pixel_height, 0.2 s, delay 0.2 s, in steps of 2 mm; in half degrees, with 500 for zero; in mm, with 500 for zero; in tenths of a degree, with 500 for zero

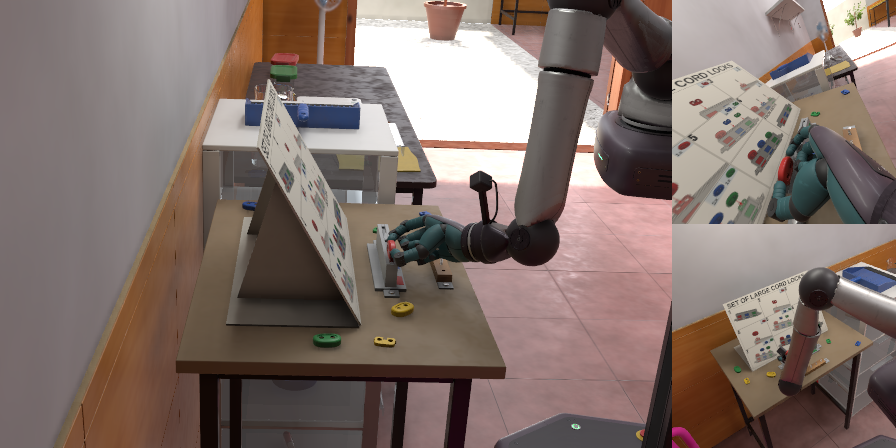R 104 534 1253, -91 42 -2, -3 -2 100, 24, tips 17 20 107, 17 74 108, 7 44 72, -10 42 62, -22 40 57. Base. Camera 1373, 2 37 93, 100 -4 0

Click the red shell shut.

R386240427500500500499t500500500i500499500m500500501r500500503l500500501 B500500500
